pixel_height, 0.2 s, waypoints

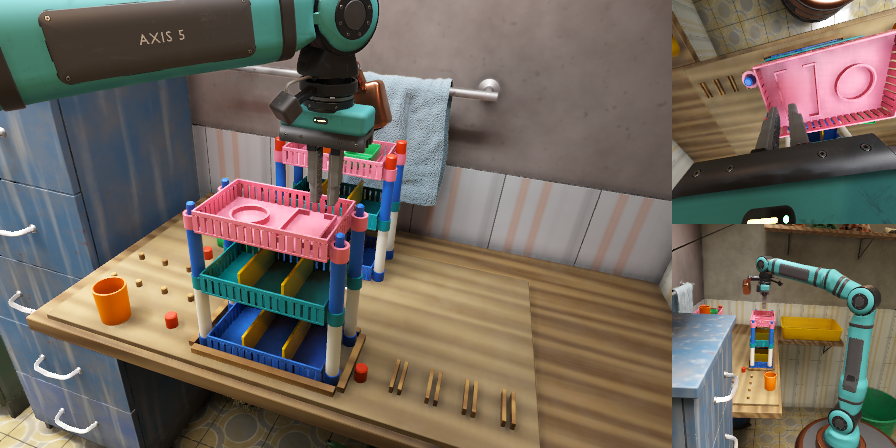R -4 254 545, 0 100 0, -95 0 32, 13. Camera 563, 2 48 88, 100 -5 0

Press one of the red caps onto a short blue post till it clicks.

R275176323501501500522
